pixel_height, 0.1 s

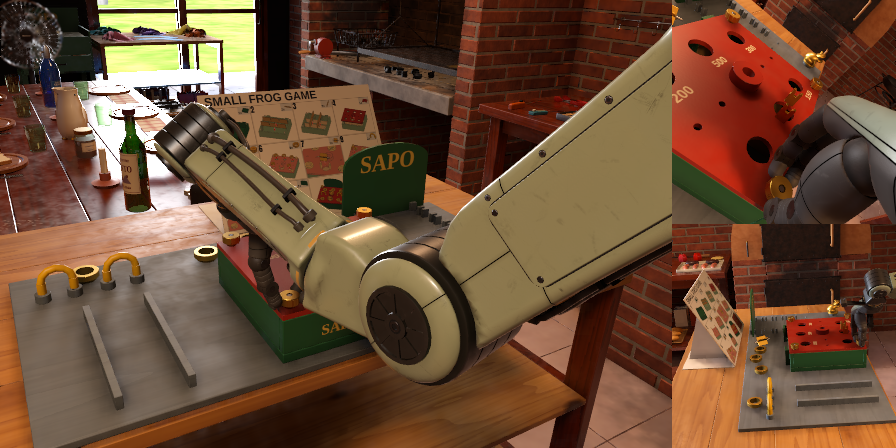R -50 410 717, 0 100 1, 86 -1 51, 20, tips 18 34 148, 31 73 149, 8 74 150, -13 52 68. Base. Camera 522, 1 39 92, 100 -3 0

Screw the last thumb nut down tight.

R290291112499473500501t500499500i500501500m500501500r500500500 B500500500
